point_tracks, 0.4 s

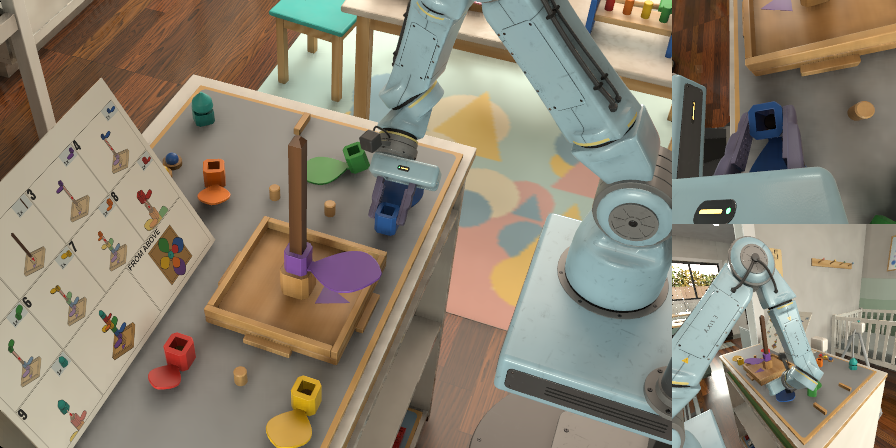R 64 -20 1419, -28 95 -11, -94 -24 25, 33. Base. Camera 1036, 1 -70 -71
0: (397.8, 136.2, 1.433)
1: (393.2, 214.2, 1.413)
2: (360.6, 206.0, 1.426)
base: (0.000, 0.000, 0.000)

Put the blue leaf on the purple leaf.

0: (398.1, 114.1, 1.400)
1: (383.2, 191.0, 1.383)
2: (370.2, 187.9, 1.388)
